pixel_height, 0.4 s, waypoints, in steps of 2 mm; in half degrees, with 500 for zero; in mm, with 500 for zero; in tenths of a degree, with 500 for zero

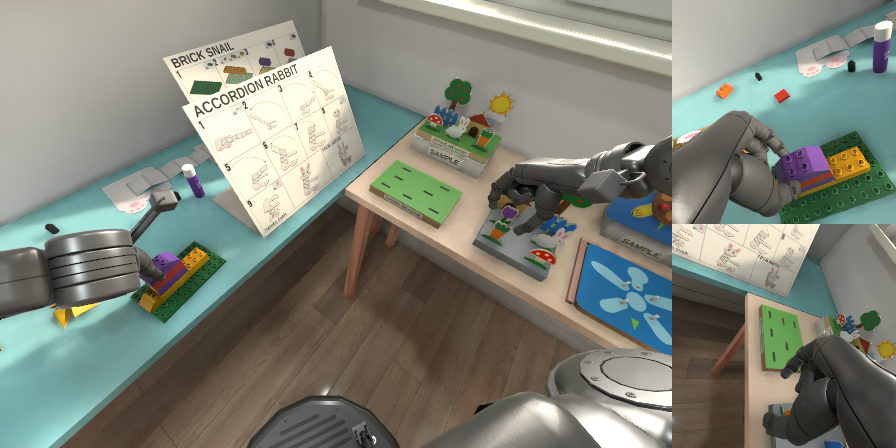R 313 340 305, -1 100 0, -39 0 92, 28, tips 15 17 124, 15 76 125, 6 44 74, -10 40 66, -21 39 60. L -310 452 241, 8 98 19, 90 1 -44, 14, tips 14 -27 124, 16 -66 125, 7 -45 63, -10 -43 56, -22 -41 51. Base. Camera 1273, 4 78 63, 100 -5 0

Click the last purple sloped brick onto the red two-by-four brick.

R505213467500500500500t500500500i500501500m500500500r500500500l500500500 L148270411498500500487t506462483i506538481m500501500r500500500l500500500 B500500500
